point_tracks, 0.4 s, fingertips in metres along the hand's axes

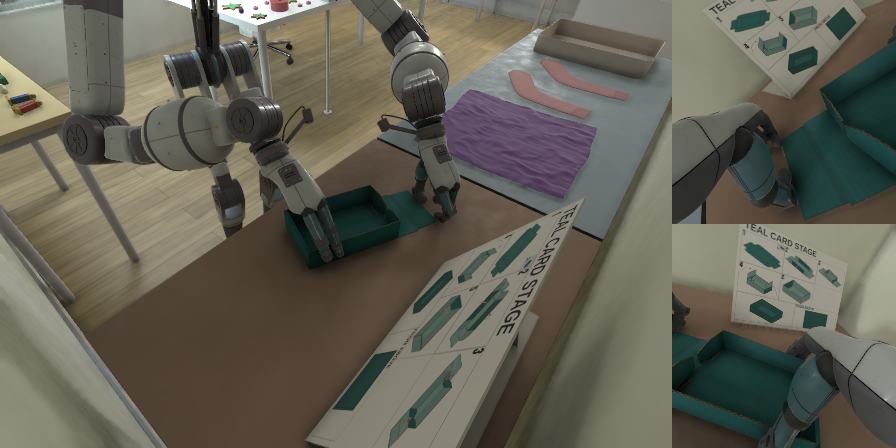R -33 11 776, 25 68 69, 39 58 -71, 119, tips 22 -23 146, 30 132 153, 5 129 154. L 222 -31 881, 0 74 67, -43 -60 67, 25, tips 22 -27 132, 25 -90 135, 8 -54 93. Base. Camera 596, 2 -71 -71
0: (301.4, 185.2, 0.693)
1: (307.9, 209.6, 0.825)
2: (332.3, 249.5, 0.727)
3 thumb: (0.022, -0.023, 0.146)
4 index: (0.030, 0.132, 0.153)
5 middle: (0.005, 0.129, 0.154)
10: (438.6, 166.8, 0.801)
11: (423.6, 204.3, 0.896)
12: (435.0, 215.3, 0.866)
13 thumb: (0.022, -0.027, 0.132)
14 index: (0.025, -0.090, 0.135)
15 middle: (0.008, -0.054, 0.093)
base: (0.000, 0.000, 0.000)

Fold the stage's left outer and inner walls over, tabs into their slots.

0: (301.9, 186.8, 0.695)
1: (308.2, 210.7, 0.827)
2: (332.3, 250.5, 0.730)
3 thumb: (0.021, -0.021, 0.147)
4 index: (0.030, 0.126, 0.155)
10: (437.3, 166.6, 0.798)
11: (422.1, 204.0, 0.894)
12: (434.2, 215.6, 0.862)
13 thumb: (0.026, -0.025, 0.134)
14 index: (0.025, -0.090, 0.136)
